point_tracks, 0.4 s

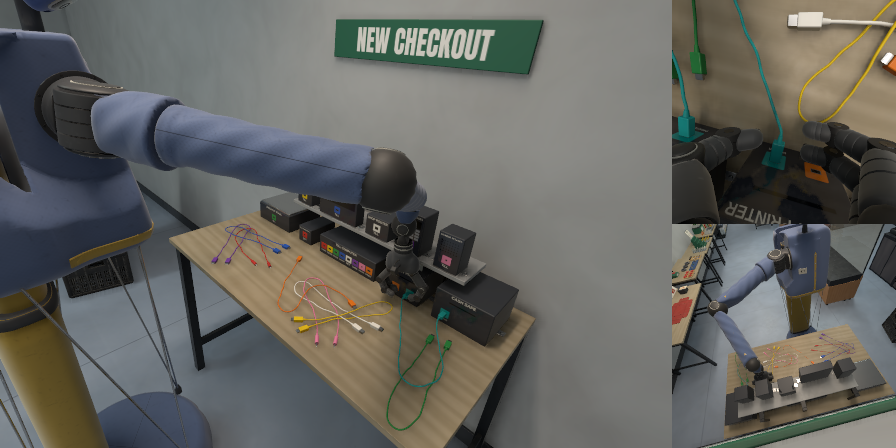R 221 245 1196, 4 91 40, -82 -19 53, 45, tips 0 -36 160, 15 31 160, -15 31 160. Base. Camera 787, 6 -89 -45
0: (401.6, 264.6, 1.148)
1: (409.4, 298.3, 1.179)
2: (391.8, 292.5, 1.213)
3: (0.000, -0.036, 0.160)
4: (0.015, 0.031, 0.160)
5: (-0.015, 0.031, 0.160)
base: (0.000, 0.000, 0.000)

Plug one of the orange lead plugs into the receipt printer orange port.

0: (397.5, 262.5, 1.110)
1: (400.7, 297.7, 1.144)
2: (385.9, 289.3, 1.182)
3: (0.000, -0.033, 0.159)
4: (0.015, 0.030, 0.160)
base: (0.000, 0.000, -0.001)
